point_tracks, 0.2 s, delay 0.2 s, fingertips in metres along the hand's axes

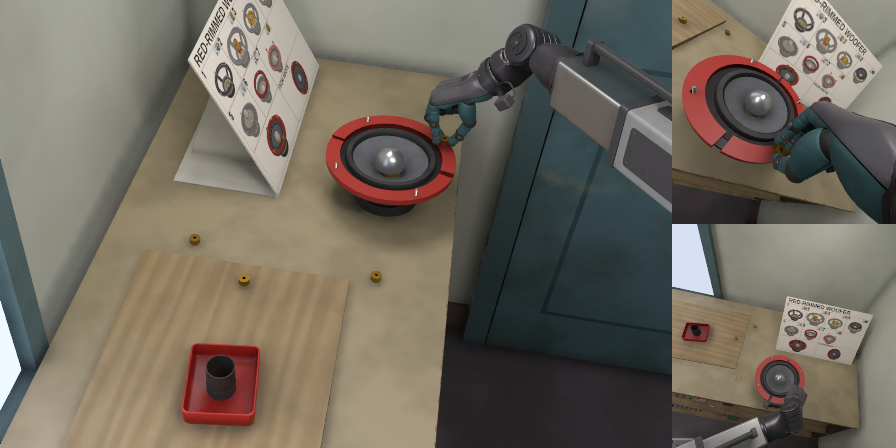R 192 -152 1533, -5 73 68, -92 -29 25, 9, tips 15 36 122, 24 61 122, 6 59 123, -8 28 67, -17 30 58. Base. Camera 1059, 7 -72 -70
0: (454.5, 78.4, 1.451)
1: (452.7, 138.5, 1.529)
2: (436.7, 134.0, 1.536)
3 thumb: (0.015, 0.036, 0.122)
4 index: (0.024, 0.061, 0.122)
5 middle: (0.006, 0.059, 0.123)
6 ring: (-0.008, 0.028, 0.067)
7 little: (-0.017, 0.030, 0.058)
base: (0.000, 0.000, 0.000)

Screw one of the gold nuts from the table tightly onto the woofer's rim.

0: (454.7, 79.1, 1.447)
1: (446.7, 139.7, 1.524)
2: (442.1, 132.8, 1.537)
3 thumb: (0.017, 0.056, 0.113)
4 index: (0.021, 0.051, 0.119)
5 middle: (0.005, 0.047, 0.117)
6 ring: (-0.008, 0.028, 0.063)
7 little: (-0.017, 0.031, 0.057)
